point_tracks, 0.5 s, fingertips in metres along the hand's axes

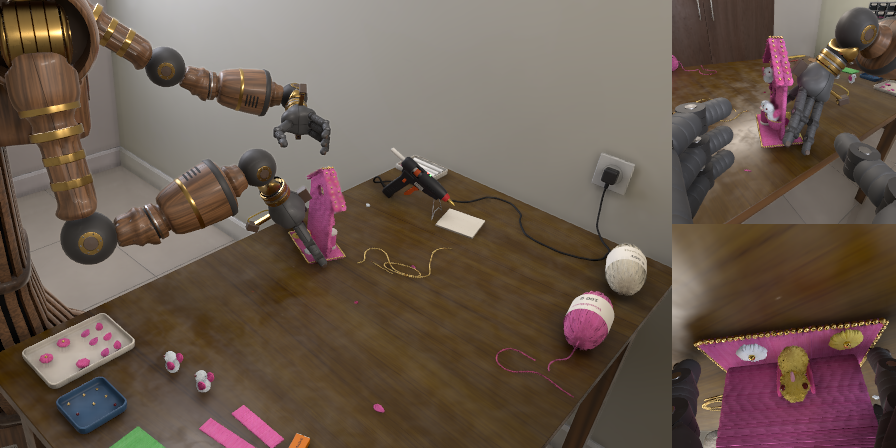R -56 38 1431, 43 65 63, -33 -53 78, 126, tips 0 -76 145, 23 102 130, 0 73 147, -23 102 129. L -78 -199 1561, 16 62 -77, -98 3 -18, 79, tips 0 49 145, 23 -47 146, 0 -47 146, -23 -47 146. Camera 814, 9 -84 -53
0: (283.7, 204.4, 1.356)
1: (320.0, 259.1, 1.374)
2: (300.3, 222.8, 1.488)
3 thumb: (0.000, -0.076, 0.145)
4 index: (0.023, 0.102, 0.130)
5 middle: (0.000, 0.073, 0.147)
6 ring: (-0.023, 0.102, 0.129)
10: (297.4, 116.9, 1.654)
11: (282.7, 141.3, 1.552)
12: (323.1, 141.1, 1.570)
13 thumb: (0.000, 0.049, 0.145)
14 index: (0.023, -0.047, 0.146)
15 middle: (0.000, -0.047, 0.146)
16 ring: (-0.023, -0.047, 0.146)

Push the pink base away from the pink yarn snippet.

0: (285.0, 204.8, 1.355)
1: (321.4, 259.5, 1.373)
2: (301.5, 223.4, 1.487)
4 index: (0.023, 0.104, 0.128)
5 middle: (0.000, 0.069, 0.148)
10: (297.4, 117.0, 1.654)
11: (282.6, 141.4, 1.552)
12: (323.2, 141.2, 1.570)
14 index: (0.023, -0.048, 0.146)
15 middle: (0.000, -0.048, 0.146)
16 ring: (-0.023, -0.048, 0.146)
